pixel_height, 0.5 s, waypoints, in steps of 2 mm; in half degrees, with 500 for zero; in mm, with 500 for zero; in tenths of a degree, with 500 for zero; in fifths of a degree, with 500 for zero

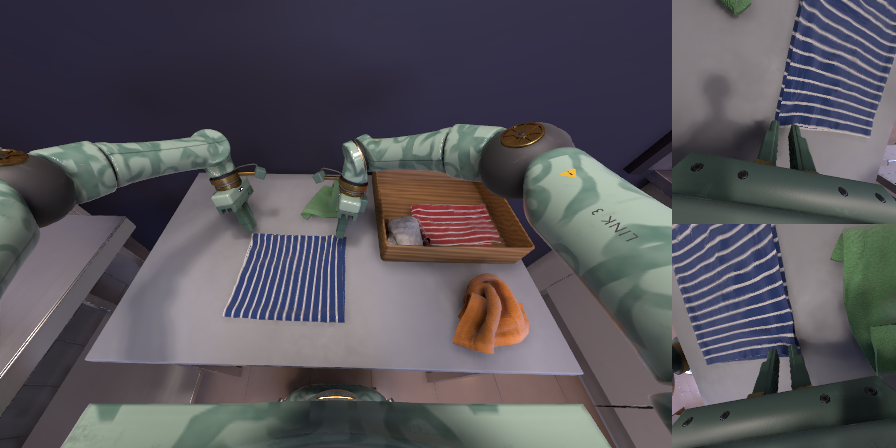R 12 492 359, -21 93 -31, 5 32 95, 15. L -239 494 382, 21 93 -31, -7 -30 -95, 15. Base. Head 0 52. Camera 1337, 0 79 62, 100 0 0

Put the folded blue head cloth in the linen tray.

R340224431 L247219429500500500500 B500500500 E501500
